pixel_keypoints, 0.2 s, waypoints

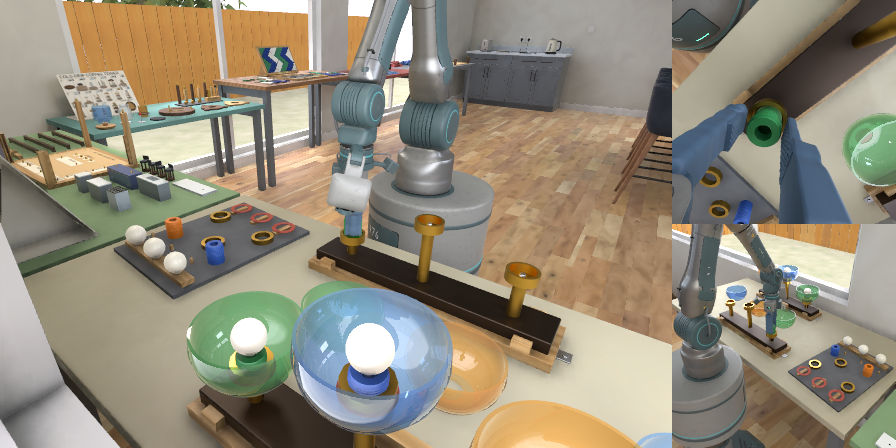R 35 9 821, -2 90 44, -6 44 -90, 46. Base. Camera 484, 1 -90 -44

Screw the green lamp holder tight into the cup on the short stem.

R526421507512496496536511518
